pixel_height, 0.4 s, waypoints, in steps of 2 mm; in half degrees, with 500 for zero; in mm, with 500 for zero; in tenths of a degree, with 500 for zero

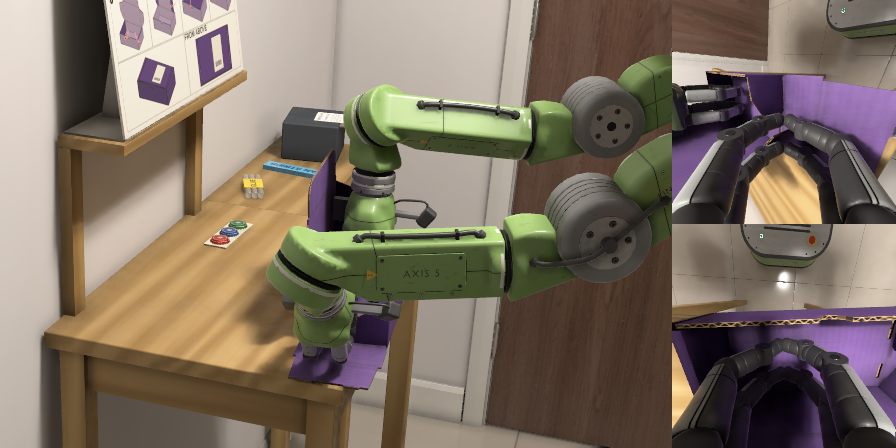R 79 663 1443, -1 100 -5, -19 -5 -98, 0, tips 18 -6 144, 18 3 144, -18 5 145, -18 -5 144. L 36 648 1280, 14 67 73, -12 74 -66, 0, tips 18 6 146, 18 -7 146, -18 -6 146, -18 7 146. Base. Camera 1498, 2 36 93, 100 -6 0

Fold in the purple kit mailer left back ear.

R365301410500501499501t500523487i500465476m500465477r500534477 L342323423490501501500t500497498i500504498m500503498r500496498
